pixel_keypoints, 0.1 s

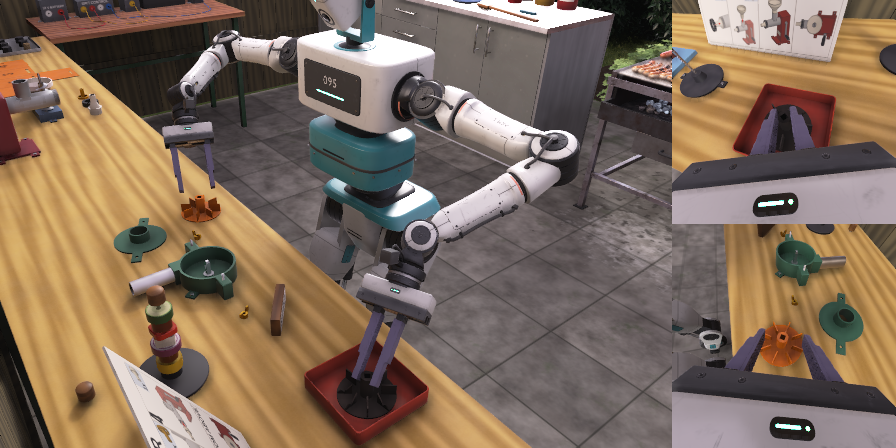R -368 -102 1516, 20 96 -18, -96 16 -24, 70. L 53 260 981, -37 90 -21, -87 -26 42, 23. Base. Camera 792, 0 -85 -53

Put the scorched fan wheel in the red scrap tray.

R356391499376452498349458501 L555628500512714506549737494 B500500500
